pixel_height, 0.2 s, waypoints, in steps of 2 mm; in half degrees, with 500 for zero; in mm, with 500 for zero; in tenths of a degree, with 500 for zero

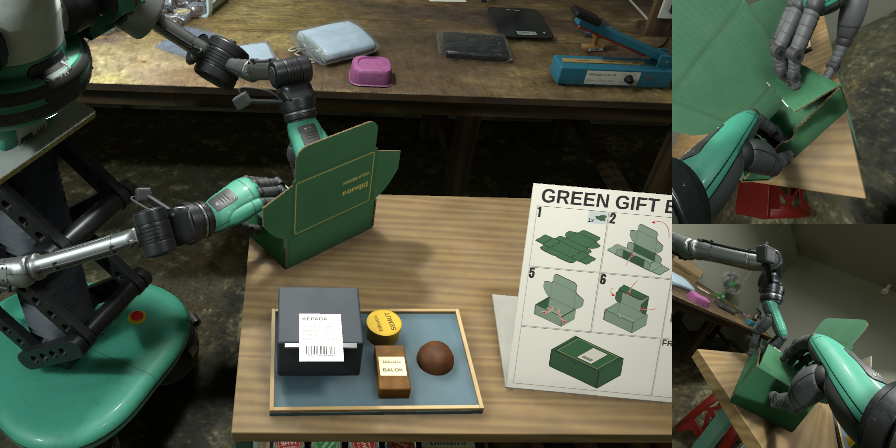R -75 747 923, 53 73 43, 56 -69 46, 51, tips 15 14 124, 21 79 125, 4 81 125, -12 79 122, -27 82 110. L -15 780 1027, -2 100 4, -47 -5 88, 0, tips 16 -41 123, 21 -53 126, 5 -51 124, -12 -48 121, -28 -49 109. Base. Camera 1639, 4 64 77, 100 -6 0

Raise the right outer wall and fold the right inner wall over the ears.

R268213443487500516501t500500500i500500500m500501500r500500500l500500500 L302197423501500501500t504467482i498521490m500506497r501503499l500500500 B500500500
